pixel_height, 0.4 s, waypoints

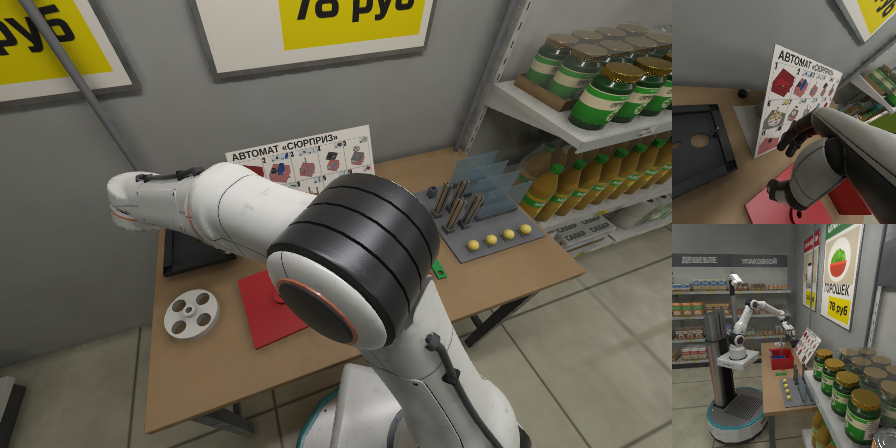R -247 586 443, 1 100 -1, 57 0 82, 54, tips 21 28 176, 33 104 178, 9 104 178, -14 57 94, -30 55 85. Base. Camera 722, 0 77 64, 100 0 0

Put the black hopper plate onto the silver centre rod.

R214241110500444502501t500500500i500500500m500500500r500500500l501500500 B500500500
